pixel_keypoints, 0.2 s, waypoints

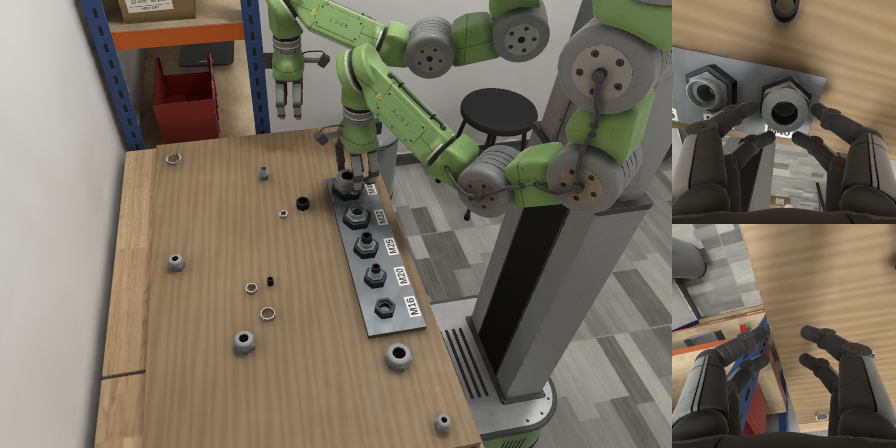R -105 -271 1276, -1 69 73, 0 73 -69, 37, tips 19 -26 147, 18 27 146, -18 26 146, -18 -26 147. L 42 -102 1166, -1 69 72, -34 -68 65, 58, tips 19 37 147, 18 -37 146, -18 -18 143, -18 17 143. Base. Camera 832, 1 -69 -72

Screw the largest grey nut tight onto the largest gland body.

R452255500t500500500i500500500m500500500r500500500 L519355503503410499532438507t500502500i500498500m500481503r500519503 B500500500
